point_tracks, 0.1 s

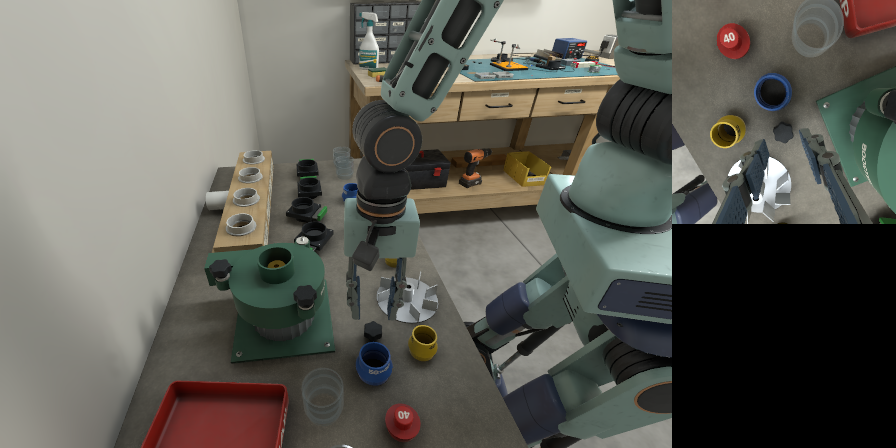R 61 130 560, 2 82 57, -100 -1 4, 45. Base. Camera 505, -2 -82 -57
0: (377.3, 245.0, 0.492)
1: (393.6, 304.6, 0.558)
2: (353.1, 303.8, 0.561)
base: (0.000, 0.000, 0.000)

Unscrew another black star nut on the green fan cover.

0: (375.0, 218.5, 0.464)
1: (392.7, 288.5, 0.524)
2: (351.2, 279.7, 0.541)
